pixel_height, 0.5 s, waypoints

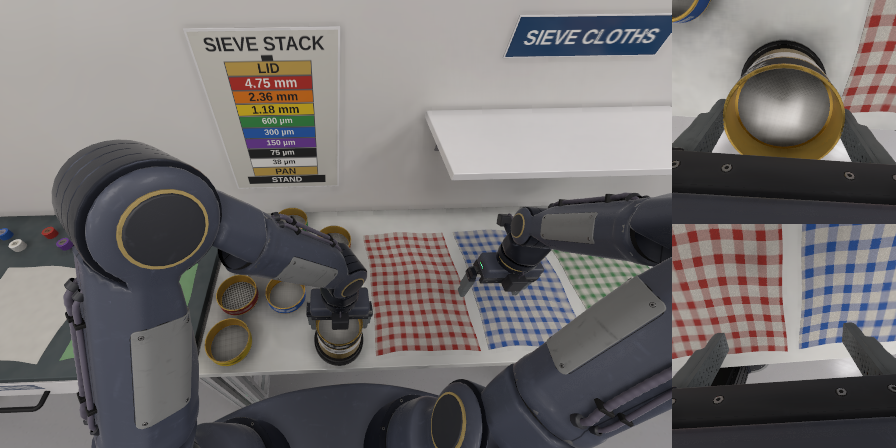R 346 618 322, 0 100 0, 100 0 3, 110. L 6 646 257, 0 100 0, 100 0 3, 101. Base. Head -6 50. Camera 751, 0 77 64, 100 0 0

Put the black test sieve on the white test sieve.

R488289132 L338322101500500499509 B500500500
